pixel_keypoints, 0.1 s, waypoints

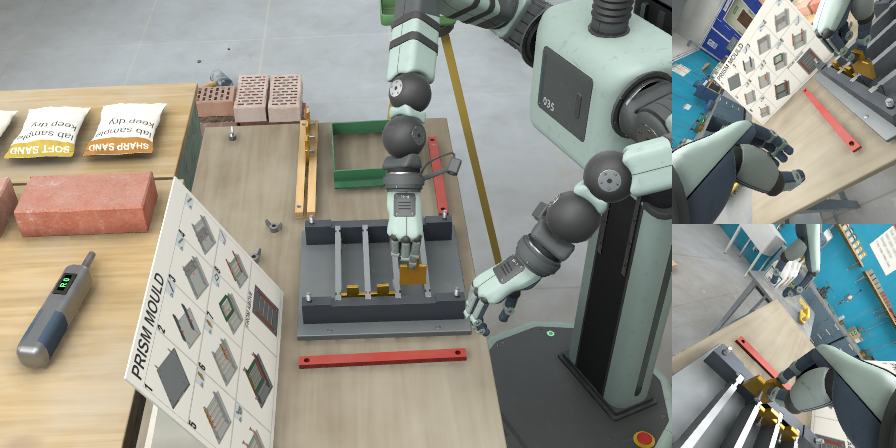R 122 60 1430, 4 81 58, -6 58 -81, 0, tips 13 30 104, 14 44 105, 5 38 52, -8 36 47. L 227 136 1279, 4 78 62, 98 -17 15, 22, tips 13 -22 105, 17 -57 105, 3 -56 105, -11 -57 102. Base. Camera 1065, -5 -78 -63

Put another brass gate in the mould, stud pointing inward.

R574463500t501510496i501490496m500500500r500499501 L660545500666635500641641500t500500500m500500500r500500500 B500500500
